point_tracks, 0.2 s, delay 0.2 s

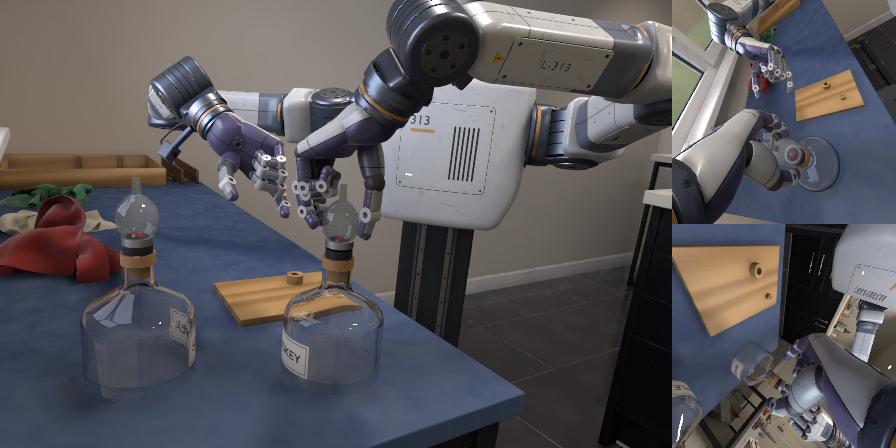R -105 -30 683, 26 70 -67, 78 26 57, 44, tips 15 6 124, 15 87 126, 6 43 74, -10 40 66, -21 39 60. L 5 -3 571, -5 97 24, 77 19 -61, 51, tips 15 -13 124, 24 -80 125, 6 -80 125, -10 -41 64, -22 -39 58. Base. Camera 1126, 7 -97 -25
0: (246.1, 148.3, 0.763)
1: (237.3, 194.0, 0.665)
2: (278.0, 207.3, 0.701)
3: (0.015, 0.006, 0.124)
4: (0.015, 0.087, 0.126)
5: (0.006, 0.043, 0.074)
6: (-0.010, 0.040, 0.066)
7: (-0.021, 0.039, 0.060)
10: (345.0, 113.0, 0.542)
11: (364.6, 226.4, 0.549)
12: (316.0, 214.7, 0.592)
13: (0.015, -0.013, 0.124)
14: (0.024, -0.080, 0.125)
15: (0.006, -0.080, 0.125)
16: (-0.010, -0.041, 0.064)
17: (-0.022, -0.039, 0.058)
base: (0.000, 0.000, 0.000)

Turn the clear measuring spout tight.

0: (246.0, 148.4, 0.763)
1: (237.0, 194.2, 0.665)
2: (277.9, 207.6, 0.701)
5: (0.006, 0.044, 0.073)
10: (346.6, 112.5, 0.541)
11: (370.1, 220.2, 0.577)
12: (308.5, 219.1, 0.565)
13: (0.016, -0.013, 0.124)
16: (-0.010, -0.041, 0.066)
17: (-0.021, -0.039, 0.059)
